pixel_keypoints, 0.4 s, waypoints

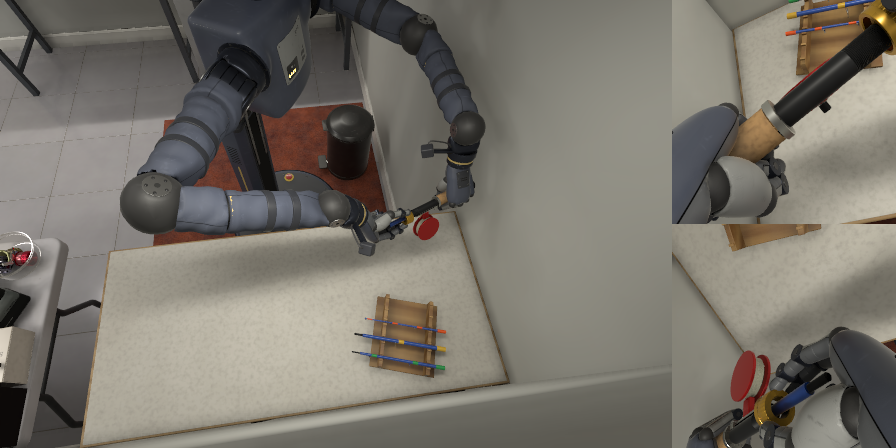R 157 -11 864, 88 -29 37, -12 62 77, 24, tips 15 25 124, 23 64 125, 6 65 125, -10 43 56, -22 42 51. L 262 -57 965, -25 26 93, -33 -93 17, 0, tips 14 -60 112, 21 -41 67, 4 -39 65, -10 -35 63, -20 -30 57. Base. Camera 1032, 2 -44 -90

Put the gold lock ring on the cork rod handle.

R527510505572482512568493498t501521494i499491497m500490496r500500500l501500500 L623442499596461499599471499t502486491i500497497m499497493r499497496l502500497 B500500500
